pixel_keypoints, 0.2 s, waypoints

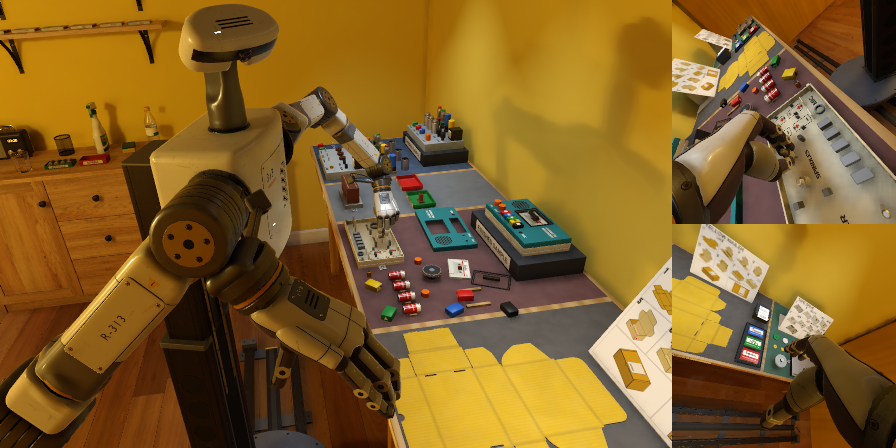R -4 169 524, 5 88 48, 99 3 -16, 96, tips 15 -12 123, 21 106 124, 4 106 125, -13 107 122, -28 104 102. L 156 30 1675, 5 87 49, -15 -47 87, 6, tips 14 -35 124, 24 -55 126, 6 -56 125, -10 -43 56, -22 -42 51. Base. Camera 891, -5 -88 -48

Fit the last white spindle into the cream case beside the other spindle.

R489601501 L545464502545511498545513503t503484494i498510496m500507497r500501501l500500500 B500500500
